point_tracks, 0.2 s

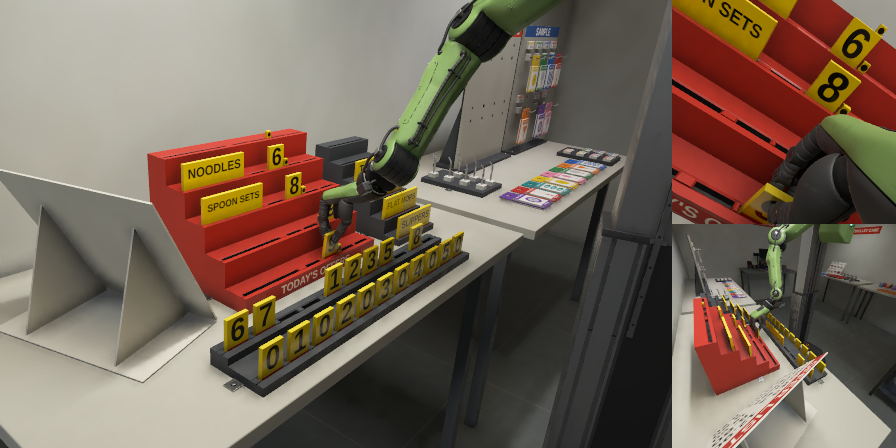R -8 24 1158, -17 89 41, -73 -40 55, 3, tips 15 38 124, 24 55 126, 6 57 125, -10 42 56. Base. Camera 526, 7 -93 -36
0: (341.4, 181.4, 1.109)
1: (335.3, 236.6, 1.152)
2: (327.3, 232.1, 1.165)
3: (0.015, 0.038, 0.124)
4: (0.024, 0.055, 0.126)
5: (0.006, 0.057, 0.125)
6: (-0.010, 0.042, 0.056)
base: (0.000, 0.000, 0.000)

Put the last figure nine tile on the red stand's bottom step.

0: (340.5, 183.6, 1.111)
1: (334.0, 238.5, 1.154)
2: (327.0, 234.6, 1.165)
3: (0.017, 0.052, 0.120)
4: (0.022, 0.047, 0.123)
5: (0.006, 0.051, 0.123)
6: (-0.010, 0.042, 0.057)
